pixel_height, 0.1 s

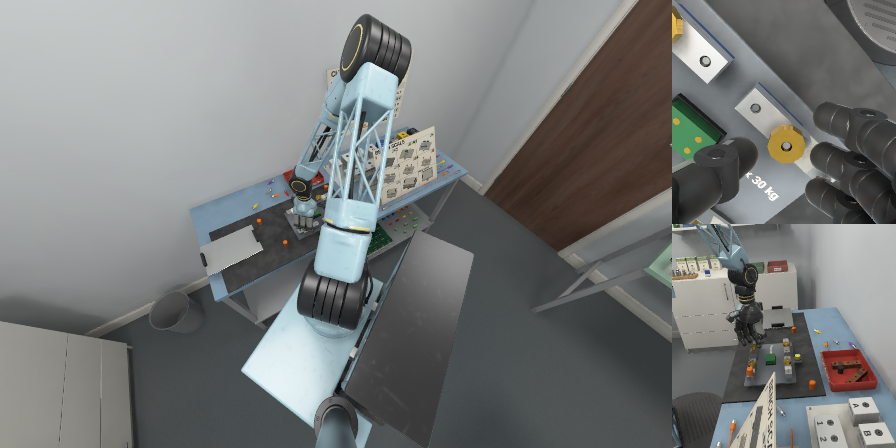R -129 871 623, 0 100 0, -28 0 -96, 37, tips 0 -31 176, 30 28 178, 0 29 178, -30 28 178. Base. Camera 967, 0 82 57, 100 0 0

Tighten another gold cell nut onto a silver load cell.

R308221088500462500496t500503500i500496500m500497500r500498500 B500500500
